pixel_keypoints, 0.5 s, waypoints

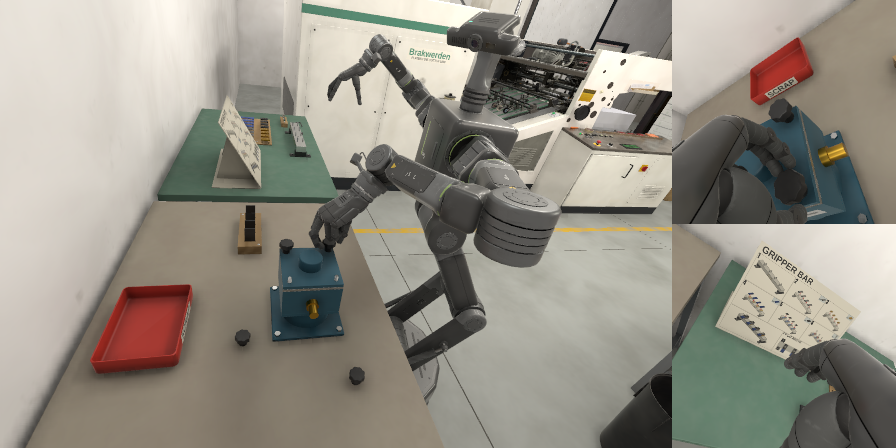R 36 -488 1268, -13 83 54, -99 -12 -5, 96, tips 15 -12 123, 21 106 124, 4 106 125, -13 107 122, -28 104 102. L -15 40 777, -12 83 54, 90 -13 41, 35, tips 15 -22 124, 24 -72 126, 7 -72 125, -10 -42 57, -22 -41 52. Base. Camera 641, 13 -83 -54

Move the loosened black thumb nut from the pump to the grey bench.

R513264500522317500494311500 L499458499504530472483517526t500501501i500499500m500500500r500502507l501502506 B500500500
